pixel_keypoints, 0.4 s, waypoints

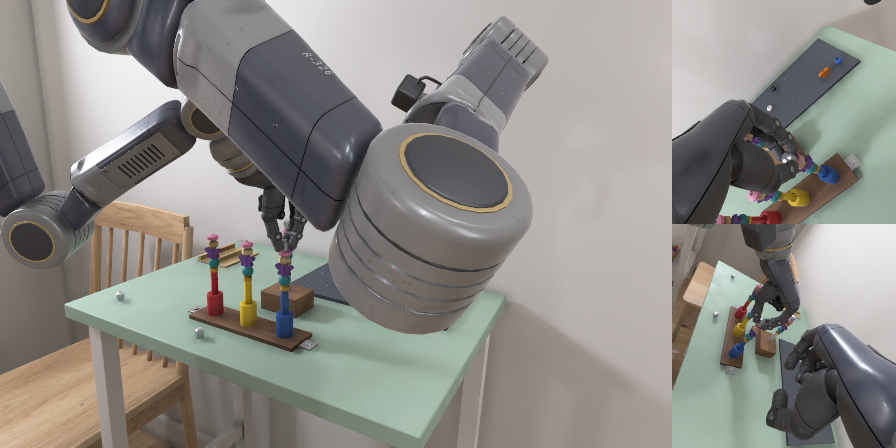R 58 -16 643, -13 91 38, -63 -38 68, 14, tips 17 27 106, 17 67 108, 6 44 74, -10 40 66, -21 39 59. L -81 26 757, -1 96 28, -62 22 -75, 5, tips 16 -37 124, 24 -57 125, 6 -57 125, -10 -40 61, -21 -39 56. Base. Camera 391, 2 -97 -26

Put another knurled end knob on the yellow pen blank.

R558346501553489498532473503t500500500i500500500m500500500r500500500l500500500 L444408506441523514454523491t500487495i498507497m500507497r500499497l500499497 B500500500
